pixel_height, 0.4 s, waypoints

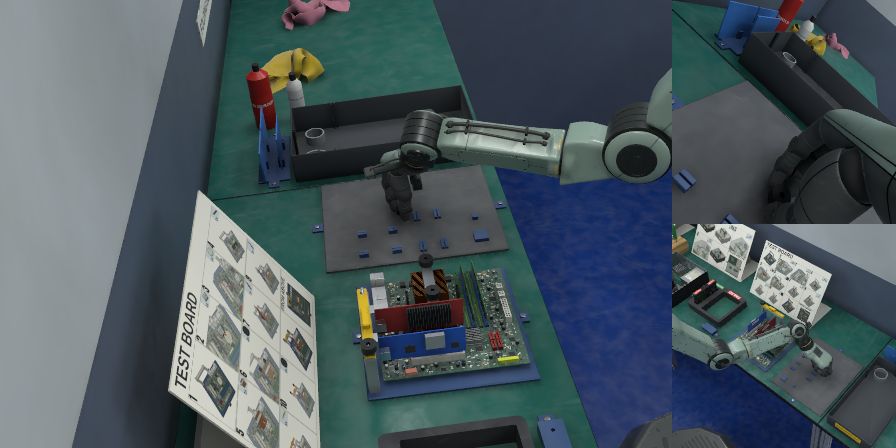R 8 972 1303, 0 100 0, -22 0 97, 16, tips 20 37 148, 31 71 150, 8 72 150, -13 48 78. Base. Camera 991, -8 61 79, 99 12 0

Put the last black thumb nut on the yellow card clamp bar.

R400196043500500500485t501512497i499496499m499494498r500500495 B500500500
